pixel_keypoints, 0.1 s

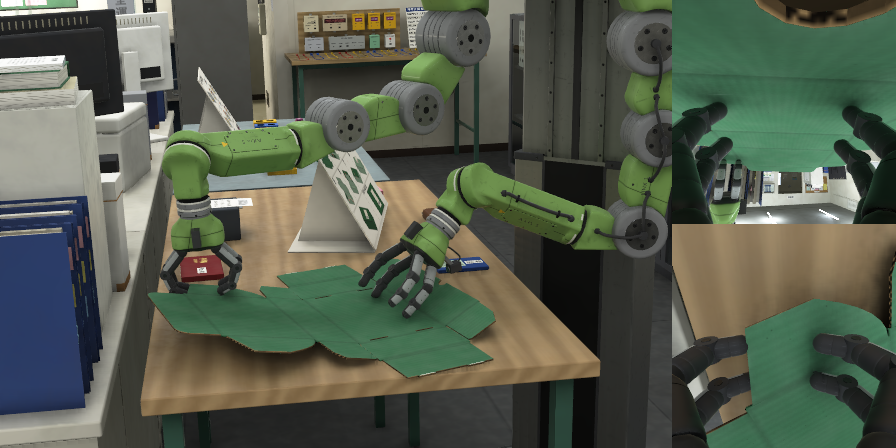R -234 126 1750, 8 96 28, 99 -11 7, 49, tips 18 -34 131, 18 31 131, -18 30 130, -18 -33 131. L 90 127 1742, -63 77 -9, 41 23 -88, 101, tips 18 59 146, 18 -58 146, -18 -58 147, -18 58 147. Base. Camera 605, -4 -97 -26

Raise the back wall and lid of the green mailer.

R375490500363587499399584500t500503499i500497499m500497500r500505499 L590538501565631503536602500t502497501i500501501m500500500r500500500 B500500500
